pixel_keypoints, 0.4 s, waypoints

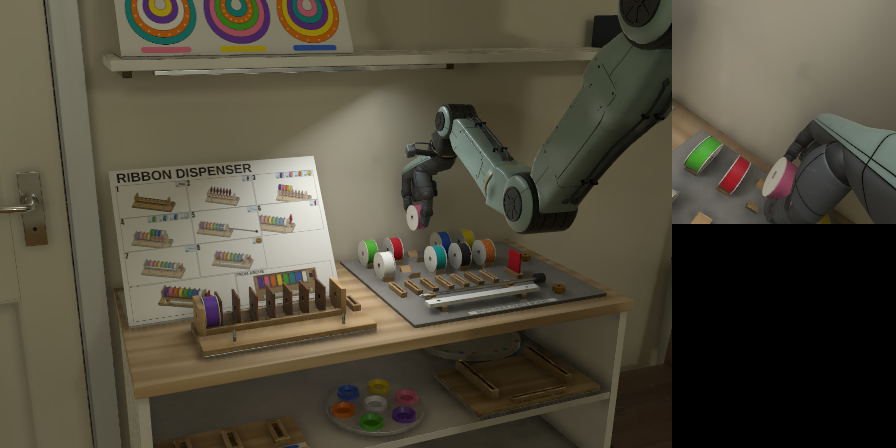R 185 -21 1594, -1 96 29, -34 -27 90, 33, tips 19 20 148, 20 91 150, 8 52 78, -13 49 70. Base. Camera 542, 0 -96 -28

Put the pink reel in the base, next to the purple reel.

R572409448571493450563486443t501514498i502487498m500501498r500503497 B500500500
